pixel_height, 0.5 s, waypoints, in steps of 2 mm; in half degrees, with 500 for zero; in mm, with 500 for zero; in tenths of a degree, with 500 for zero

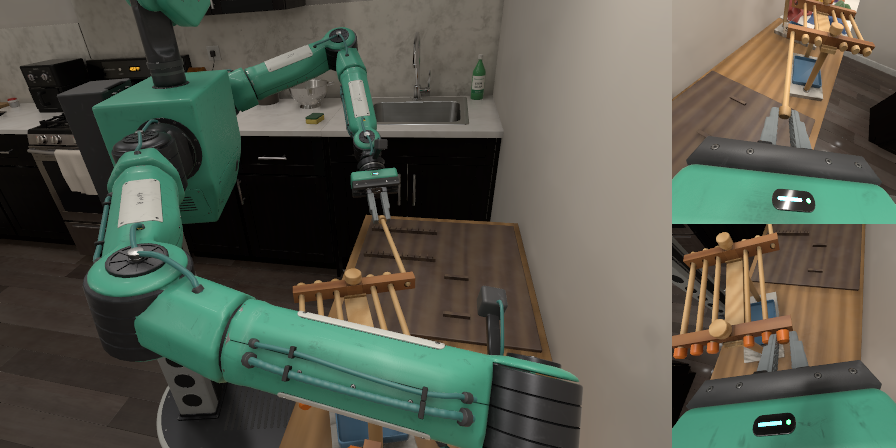R 115 446 346, -7 70 71, 100 0 9, 17. L 70 472 820, 8 53 -84, -100 0 -9, 17. Base. Camera 1504, -4 51 86, 100 8 0

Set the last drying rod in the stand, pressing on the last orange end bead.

R449386520500500500483 L389237516501500501483 B500500500
